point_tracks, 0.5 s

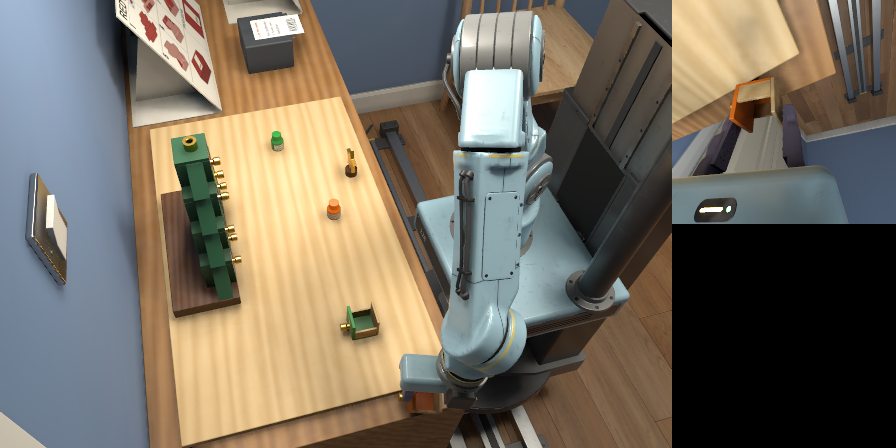R 159 251 857, -9 62 78, 100 8 5, 50. Camera 1678, 0 -61 -79
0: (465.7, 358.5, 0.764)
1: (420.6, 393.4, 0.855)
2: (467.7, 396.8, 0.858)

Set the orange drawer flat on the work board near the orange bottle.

0: (462.3, 358.9, 0.765)
1: (421.3, 394.1, 0.857)
2: (461.2, 397.0, 0.860)
